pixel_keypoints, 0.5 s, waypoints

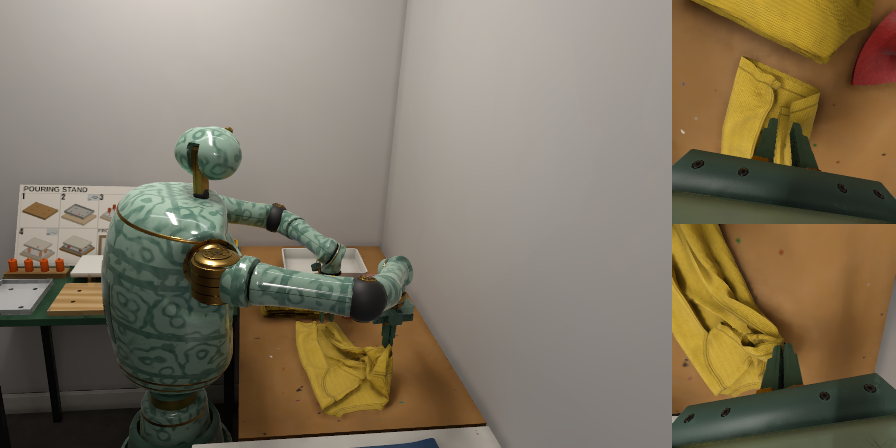R 139 318 1438, -7 94 34, 96 -3 27, 3. L -29 283 1615, -7 95 31, 96 -2 29, 19. Base. Camera 878, 7 -94 -34

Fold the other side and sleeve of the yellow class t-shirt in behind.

R555615500547675501553674499 L491587499494640499484641500 B500500500
